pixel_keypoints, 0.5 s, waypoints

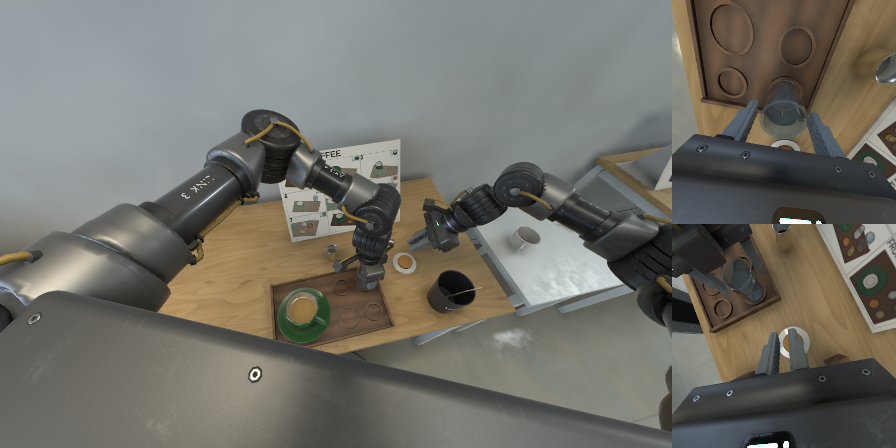R 226 61 656, -51 50 70, 1 -81 59, 13. L 92 145 662, 6 57 82, -22 -79 57, 69. Base. Head 11 54. Camera 1566, 0 -58 -81

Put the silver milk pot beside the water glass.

R611499499 L512516497513529497511570495 B500500500 E495500
